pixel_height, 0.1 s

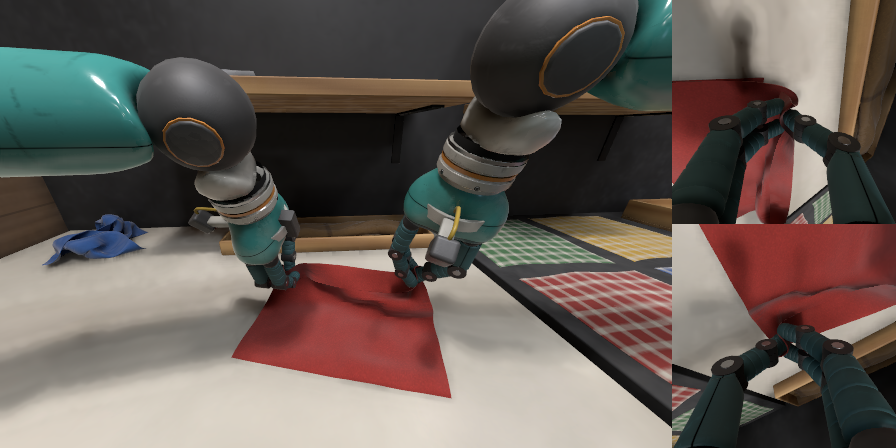R 107 171 252, -7 93 37, -90 -22 38, 0, tips 0 -3 145, 12 2 147, -12 4 147. L -75 194 292, 9 87 49, 15 -50 85, 0, tips 0 8 146, 12 -7 148, -12 -6 147. Base. Head -5 22. Camera 250, 0 38 93, 100 0 0

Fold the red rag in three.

R415265087497502501500t500525484i500480489m500479488 L286267057498500500500t500472484i500524487m500522489 B500500500
